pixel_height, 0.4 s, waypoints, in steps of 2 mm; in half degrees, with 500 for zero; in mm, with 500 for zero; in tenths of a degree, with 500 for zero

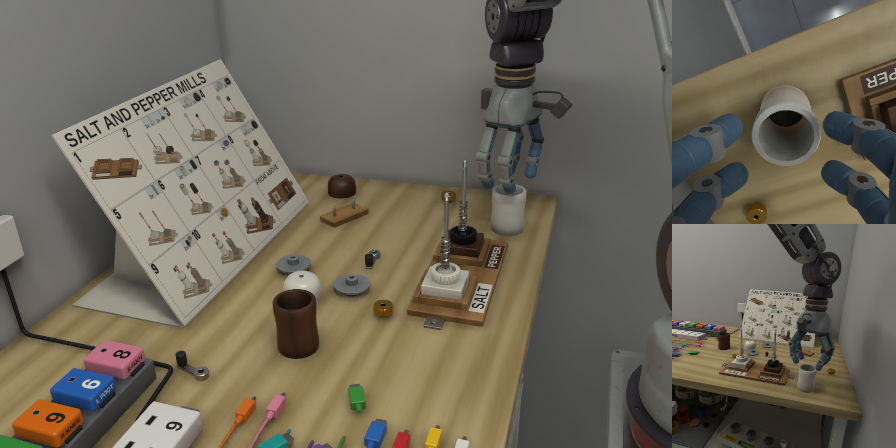R 256 430 1029, 1 100 0, -65 0 -76, 52, tips 19 -34 147, 18 33 147, -18 34 147, -18 -34 147. Base. Camera 1376, -2 44 90, 100 6 0

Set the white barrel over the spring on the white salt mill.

R508189460500500500501t500500500i500500500m500500500r500500500
